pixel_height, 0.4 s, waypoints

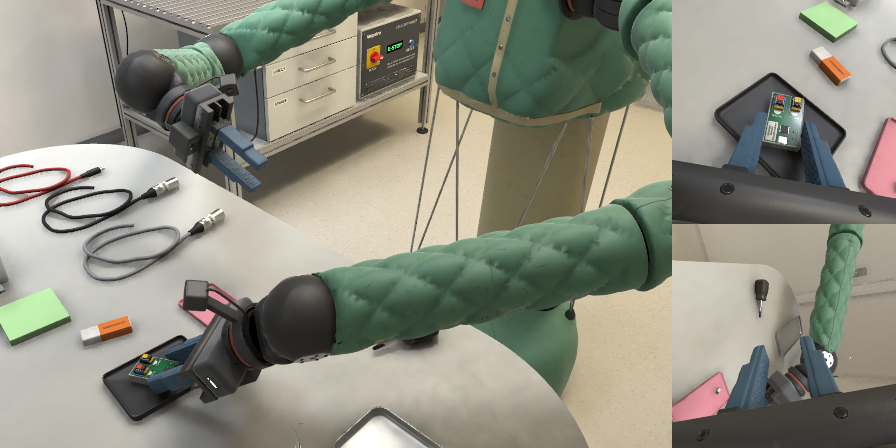R -107 404 728, 74 38 -55, 30 -93 -23, 32. L -194 556 523, -79 58 21, 25 0 97, 34. Camera 577, 0 56 83, 100 -1 0

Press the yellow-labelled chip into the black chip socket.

R252171173 L168368020500500500511
